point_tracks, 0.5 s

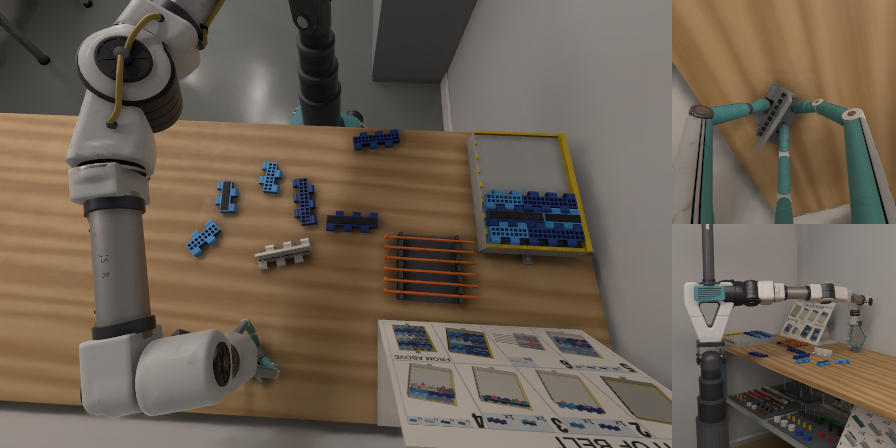R -161 263 614, 0 35 94, 81 -55 20, 33, tips 0 -29 199, 17 10 199, -17 10 199. Base. Camera 682, 0 -34 -94
0: (236.3, 358.8, 0.501)
1: (243.0, 363.4, 0.608)
2: (265.8, 346.6, 0.619)
3: (0.000, -0.029, 0.199)
4: (0.017, 0.010, 0.199)
5: (-0.017, 0.010, 0.199)
base: (0.000, 0.000, 0.000)

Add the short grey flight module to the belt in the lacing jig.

0: (236.4, 358.2, 0.501)
1: (244.4, 361.9, 0.609)
2: (264.7, 347.1, 0.619)
3: (0.000, -0.025, 0.199)
4: (0.013, 0.008, 0.199)
5: (-0.013, 0.008, 0.199)
